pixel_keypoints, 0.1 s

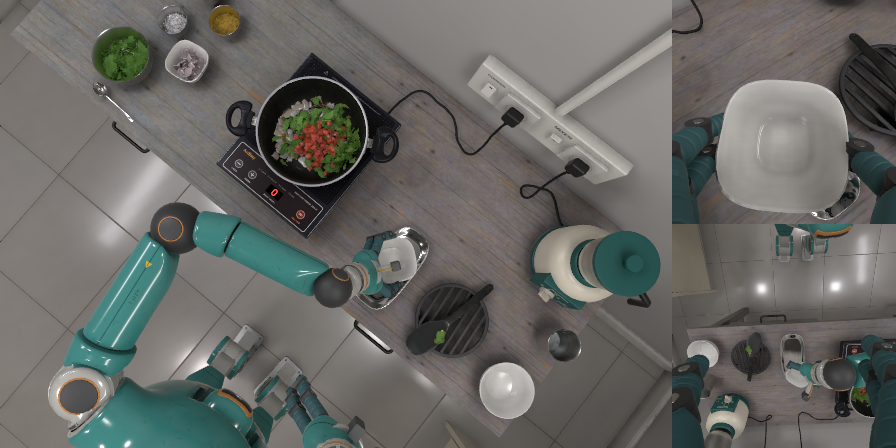R 1 282 694, 0 8 100, -77 -63 5, 126, tips 0 -75 146, 12 74 147, -12 74 147. L 126 81 1075, 56 -15 81, 25 97 1, 81, tips 0 50 145, 12 -50 146, -12 -47 147. Camera 1213, 0 -8 -100

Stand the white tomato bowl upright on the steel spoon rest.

R500841500 L528578539562588530553534535t500471497i500530495m500526496
